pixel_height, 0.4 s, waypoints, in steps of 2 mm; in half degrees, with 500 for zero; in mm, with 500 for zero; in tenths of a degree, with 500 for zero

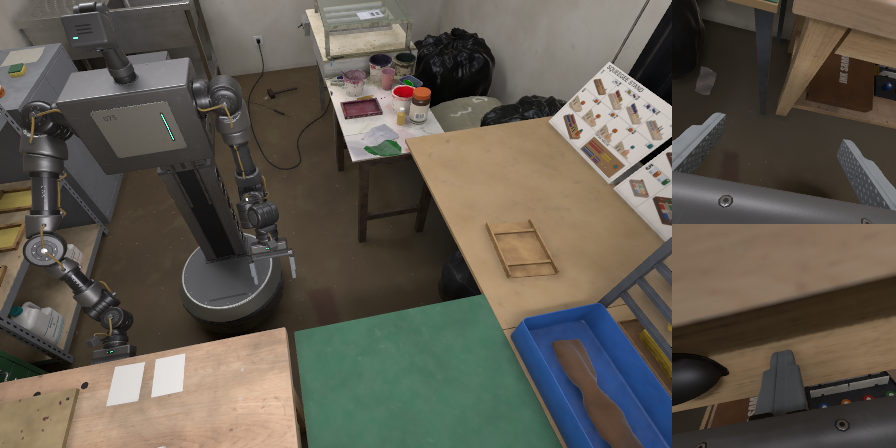R -702 1105 291, 17 24 -96, -98 -1 -18, 0. L -233 993 600, 10 82 -56, -98 0 -18, 110. Base. Camera 1864, -3 77 63, 100 4 0

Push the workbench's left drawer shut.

R109394380500500500500 L274276435500500500500 B500500500
